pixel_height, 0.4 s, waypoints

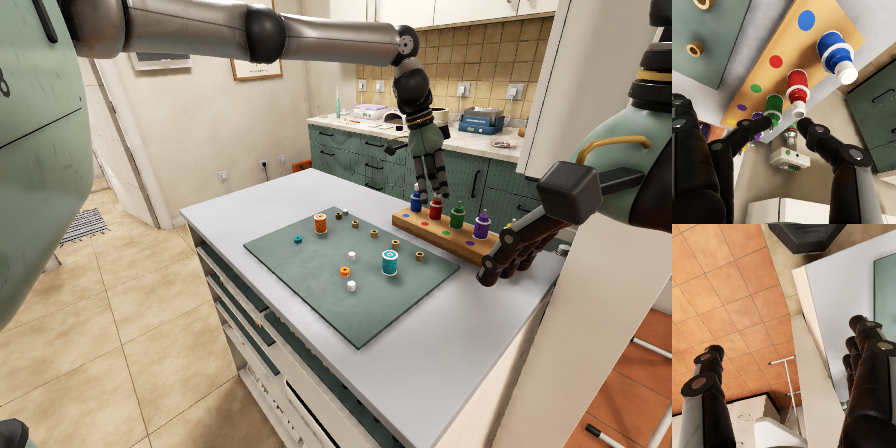R 183 178 161, 0 100 0, -44 0 90, 126, tips 0 -75 145, 23 74 147, 0 74 147, -23 74 147. L 232 285 681, 32 94 -13, 32 2 95, 26, tips 0 23 145, 23 -96 135, 0 -21 147, -23 -102 129. Base. Camera 422, -3 49 87, 100 5 0

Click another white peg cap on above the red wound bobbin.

R594314244 L436188117500500500490t500495500i500493494m500506500r500500500 B500500500
